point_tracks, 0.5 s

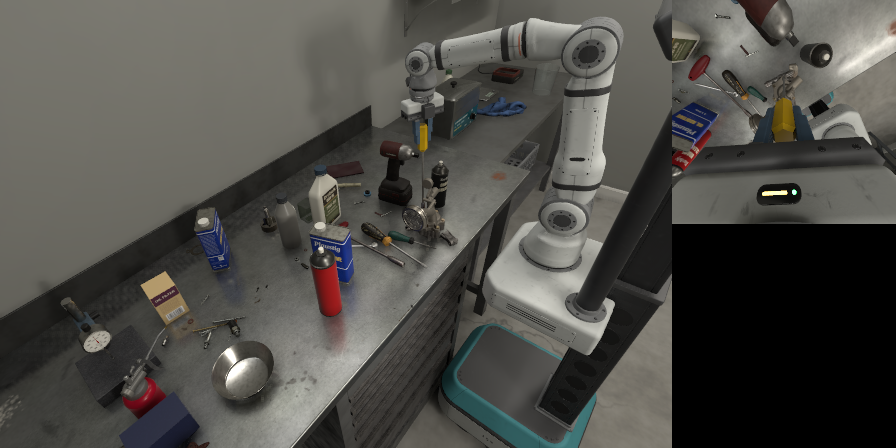R 258 -257 1107, 15 77 62, 94 -30 14, 25. Base. Camera 853, -10 -76 -64
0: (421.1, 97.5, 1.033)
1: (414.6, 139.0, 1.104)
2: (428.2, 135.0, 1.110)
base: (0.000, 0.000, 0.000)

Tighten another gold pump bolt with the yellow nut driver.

0: (421.1, 97.9, 1.033)
1: (416.1, 138.9, 1.104)
2: (426.8, 135.7, 1.110)
